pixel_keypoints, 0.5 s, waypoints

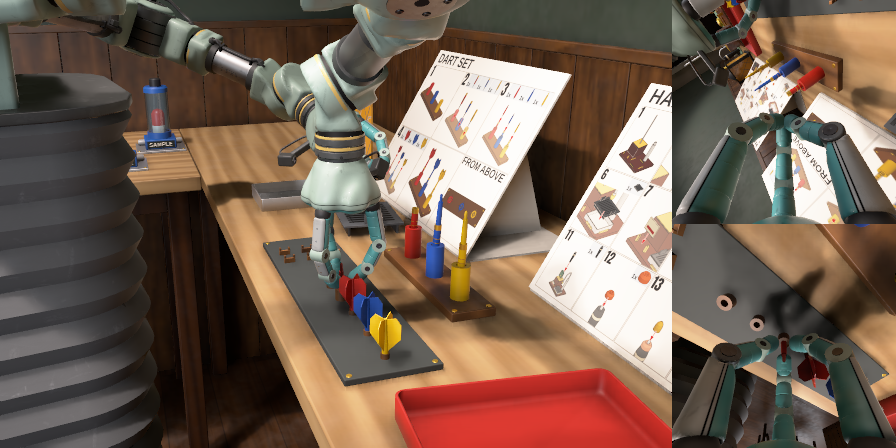R 8 61 870, 2 95 32, 43 28 -86, 15, tips 0 -15 147, 13 8 146, -13 8 147. L 59 -84 1032, 57 59 -57, -22 78 58, 0, tips 0 8 146, 7 -3 147, -7 -4 146. Base. Camera 1164, -1 -95 -32

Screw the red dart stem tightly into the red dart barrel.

R504434500501567493508575507t500509500i492496500m506497500 L493354500t500497498i495503498m504502498 B500500500
